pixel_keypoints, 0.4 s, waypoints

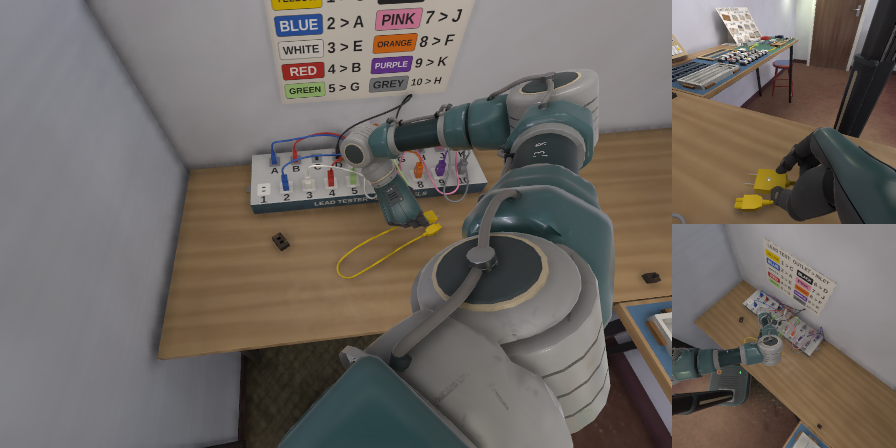R 198 -15 721, 57 33 75, 20 83 -51, 3, tips 14 35 125, 18 61 126, 6 45 63, -10 42 56, -22 42 51. Base. Head -45 57. Camera 698, 0 -54 -84

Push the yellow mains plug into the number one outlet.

R549423410566475413566484417t506530487i503470485m500500501r500501500l501500501 B500500500
